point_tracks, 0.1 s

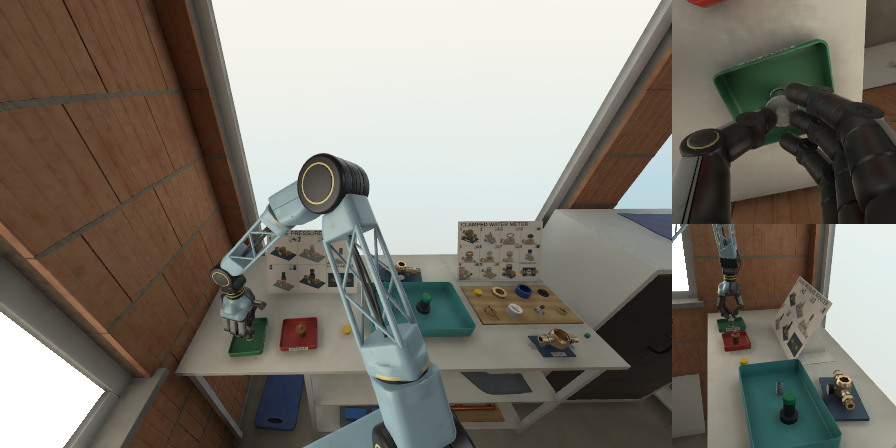R -336 384 838, -1 87 50, -25 48 -84, 11, tips 0 -19 176, 30 9 177, 0 15 179, -30 6 178. Camera 857, 0 -84 -55
0: (238.5, 303.7, 0.778)
1: (247.5, 322.2, 0.851)
2: (242.6, 329.4, 0.825)
3: (0.000, -0.019, 0.176)
4: (0.030, 0.009, 0.177)
5: (0.000, 0.015, 0.179)
6: (-0.030, 0.006, 0.178)

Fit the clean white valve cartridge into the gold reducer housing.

0: (238.5, 303.7, 0.777)
1: (246.7, 323.4, 0.846)
2: (243.5, 328.1, 0.829)
3: (0.000, -0.015, 0.175)
4: (0.030, 0.008, 0.177)
5: (0.000, 0.010, 0.177)
6: (-0.030, 0.005, 0.177)
